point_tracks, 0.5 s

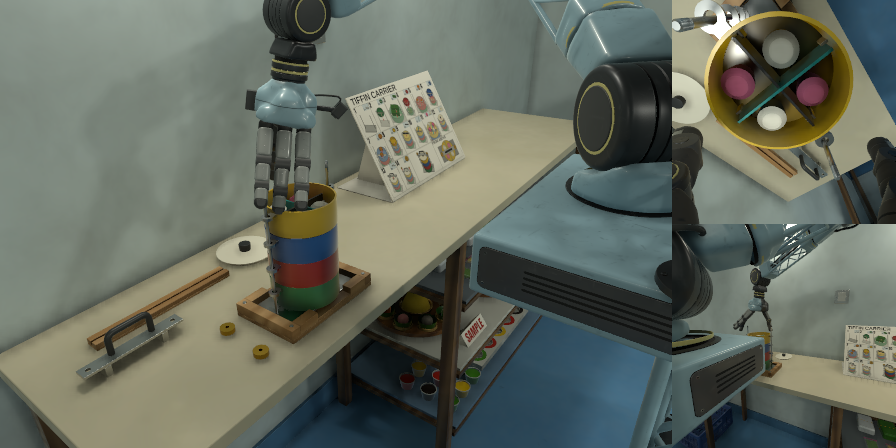R -103 -71 914, -15 92 36, 15 38 -91, 152, tips 0 -89 177, 30 123 159, 0 90 178, -30 119 162. Base. Camera 592, -4 -89 -45
0: (283.8, 112.9, 0.871)
1: (273.5, 168.0, 0.992)
2: (278.3, 198.8, 0.835)
3: (0.000, -0.089, 0.177)
4: (0.030, 0.123, 0.159)
5: (0.000, 0.090, 0.178)
6: (-0.030, 0.119, 0.162)
base: (0.000, 0.000, 0.000)

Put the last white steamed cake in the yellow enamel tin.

0: (281.3, 103.7, 0.862)
1: (272.7, 161.6, 0.983)
2: (277.1, 189.7, 0.824)
3: (0.000, -0.093, 0.176)
4: (0.030, 0.126, 0.155)
5: (0.000, 0.091, 0.178)
6: (-0.030, 0.124, 0.157)
